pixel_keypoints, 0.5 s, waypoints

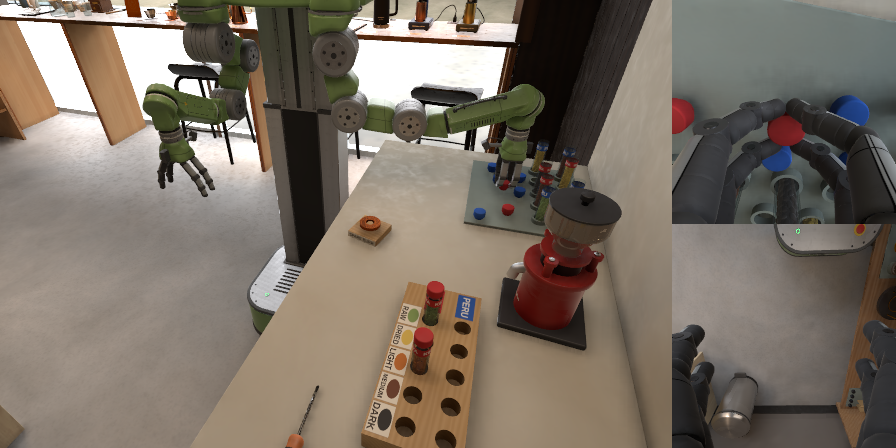R -441 -114 1185, 3 79 61, 94 18 -29, 126, tips 18 -74 147, 18 74 147, -18 74 147, -18 -74 147. L 516 -128 1228, 3 79 61, 19 -60 78, 0, tips 19 9 145, 18 -7 145, -18 -9 146, -18 13 146. Base. Camera 711, -3 -79 -61

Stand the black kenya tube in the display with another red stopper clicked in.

R340386500 L706329433695387438696391437t499495498i500510496m500512494r500489495 B500500500
